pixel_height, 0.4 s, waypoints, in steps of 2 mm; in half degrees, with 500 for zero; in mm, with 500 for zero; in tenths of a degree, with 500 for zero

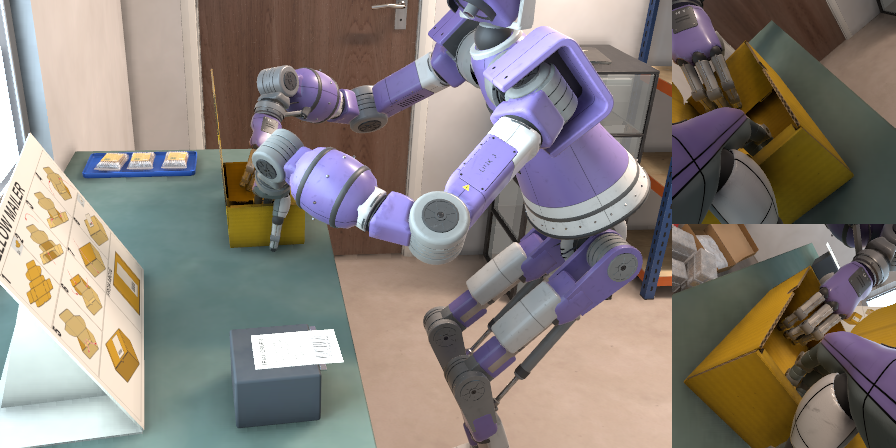R -158 616 1471, -39 92 -10, 18 -3 -98, 51, tips 15 14 125, 21 81 125, 4 78 125, -12 79 121. L -105 643 1281, -11 99 -2, 14 -1 -99, 70, tips 15 -4 124, 21 -90 125, 4 -89 125, -13 -90 122. Base. Camera 1480, 1 44 90, 100 -2 0

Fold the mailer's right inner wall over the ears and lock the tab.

R257187423505500479487t500510499i500493500m500496499r500493500 L272239412496500499504t500500500i502492500m500500500r500499500 B500500500
